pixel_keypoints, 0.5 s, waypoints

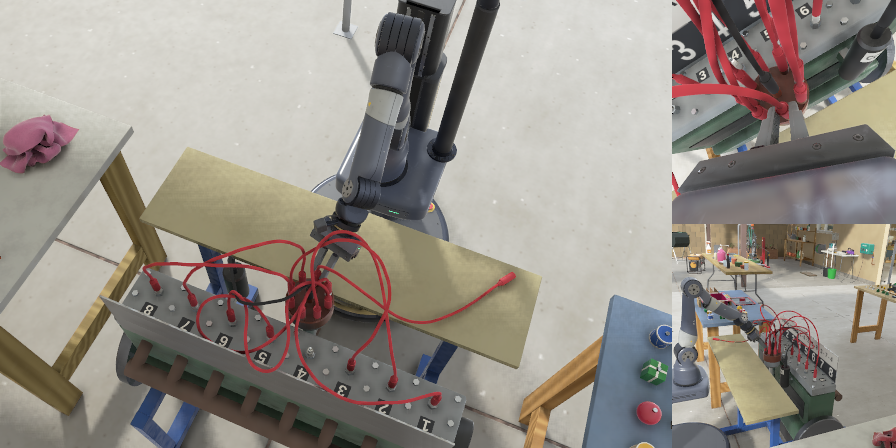R -38 112 1437, -42 82 39, -80 -54 27, 16. Base. Camera 1419, 4 -50 -87

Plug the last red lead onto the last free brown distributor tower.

R504515516487579518480572515 B500500500
